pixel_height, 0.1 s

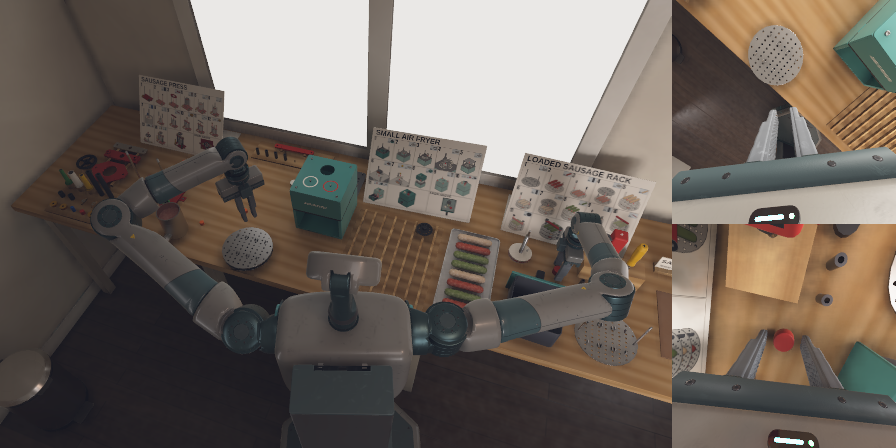R 723 1430 912, 0 100 0, -25 0 -97, 56. L -315 1128 946, 0 100 0, 85 0 53, 21. Base. Camera 1446, -3 78 62, 100 4 0

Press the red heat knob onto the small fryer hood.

R557269017500501500460 L248214318 B500500500
